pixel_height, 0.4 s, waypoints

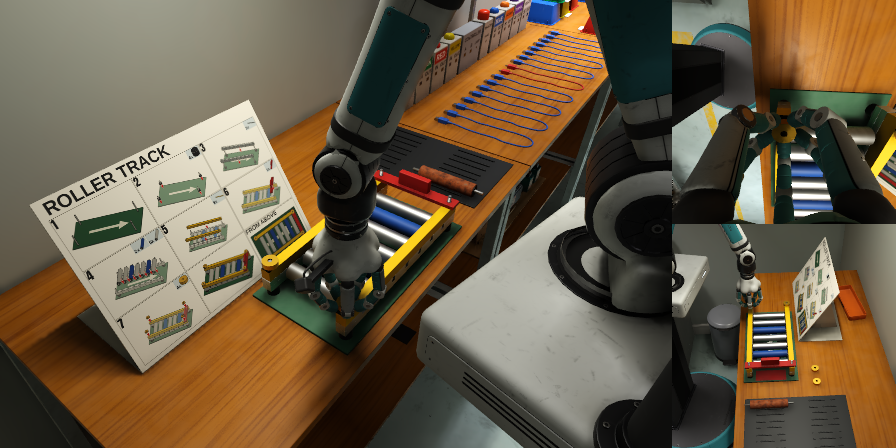R 11 580 528, 0 100 0, -2 0 100, 23, tips 0 -20 145, 19 -6 146, 12 15 146, -11 15 146, -19 -7 146. Base. Camera 662, -1 63 78, 100 1 0

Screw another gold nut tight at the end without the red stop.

R346300082500600500485t500509496i485503492m490490493r509489493l515502492 B500500500
